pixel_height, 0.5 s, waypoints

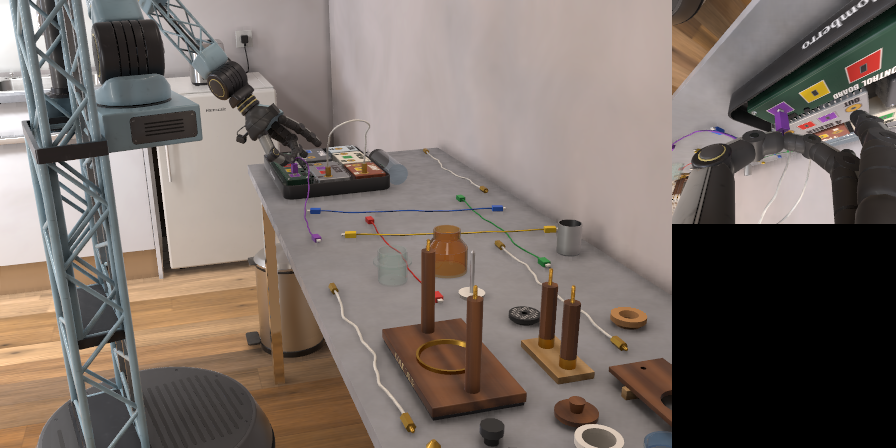R -132 509 1970, 61 78 -14, 40 -15 90, 0, tips 0 -11 159, 30 95 176, 0 7 162, -30 94 176. Base. Camera 599, -1 33 94, 100 3 0

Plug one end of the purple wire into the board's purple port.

R292159090501500504500t500509494i500500500m500485491r500501500 B500500500
